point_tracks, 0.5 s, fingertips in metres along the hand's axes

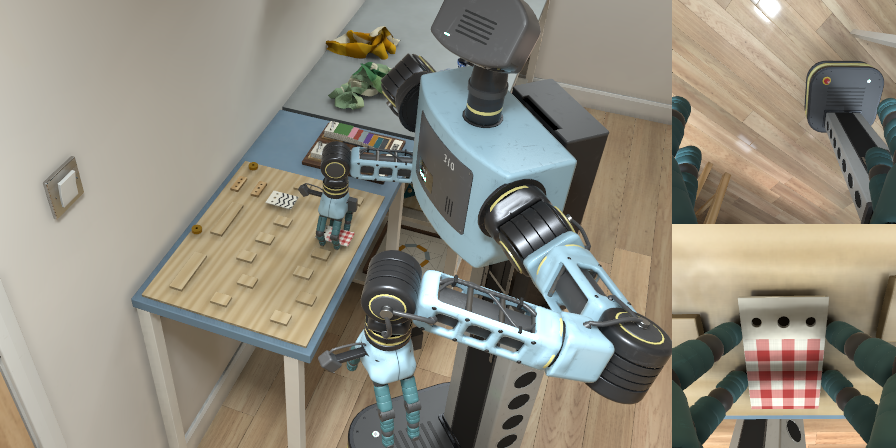R -3 24 1860, -1 74 67, 36 -62 70, 51, tips 18 -33 131, 19 34 131, -19 33 131, -19 -33 131. L 63 239 1068, -1 74 67, -35 -63 69, 112, tips 19 66 131, 19 -66 131, -19 -66 131, -19 66 131. Base. Camera 1288, 2 -74 -67
0: (334.5, 194.8, 1.780)
1: (328.5, 242.3, 1.836)
2: (339.0, 223.9, 1.885)
3 thumb: (0.018, -0.033, 0.131)
4 index: (0.019, 0.034, 0.131)
5 middle: (-0.019, 0.033, 0.131)
6 ring: (-0.019, -0.033, 0.131)
10: (385.9, 339.8, 0.987)
11: (363.1, 359.0, 1.113)
12: (400.0, 434.1, 1.022)
13 thumb: (0.019, 0.066, 0.131)
14 index: (0.019, -0.066, 0.131)
15 middle: (-0.019, -0.066, 0.131)
16 ring: (-0.019, 0.066, 0.131)
base: (0.000, 0.000, 0.000)

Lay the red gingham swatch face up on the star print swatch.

0: (334.5, 194.8, 1.780)
1: (330.0, 239.6, 1.843)
2: (337.6, 226.3, 1.878)
3 thumb: (0.019, -0.018, 0.128)
4 index: (0.019, 0.011, 0.126)
5 middle: (-0.019, 0.012, 0.126)
6 ring: (-0.019, -0.011, 0.126)
10: (385.9, 339.8, 0.987)
11: (363.1, 359.2, 1.113)
12: (400.0, 434.2, 1.022)
